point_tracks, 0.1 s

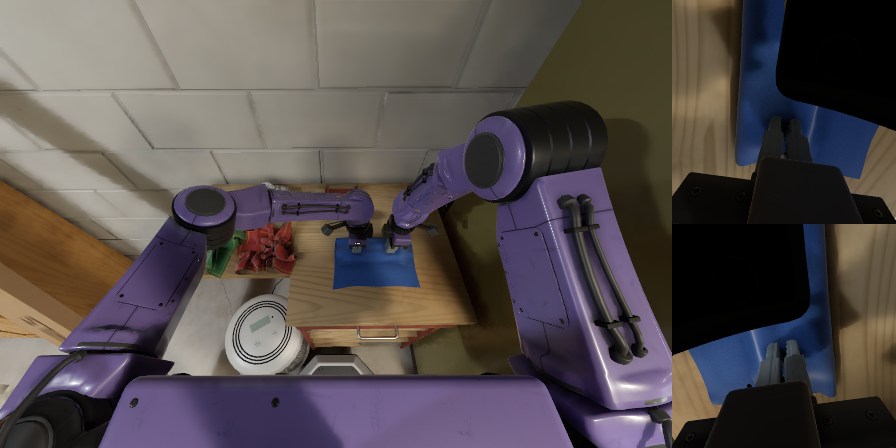R 180 78 740, -5 58 81, 0 -81 58, 8. L 67 77 740, 6 59 81, 0 81 -59, 8. Base. Head 0 54. Camera 1532, 0 -58 -81
0: (399.8, 225.8, 0.642)
1: (390.0, 250.3, 0.732)
2: (388.8, 242.9, 0.748)
10: (355.9, 225.4, 0.643)
11: (355.6, 250.1, 0.732)
12: (355.1, 242.7, 0.748)
base: (0.000, 0.000, 0.000)
head: (-0.001, 0.949)

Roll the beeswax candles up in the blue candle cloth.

0: (399.1, 223.1, 0.650)
1: (389.4, 247.8, 0.739)
2: (388.2, 240.3, 0.756)
10: (355.6, 222.9, 0.651)
11: (355.4, 247.7, 0.740)
12: (354.9, 240.2, 0.757)
head: (-0.001, 0.946)
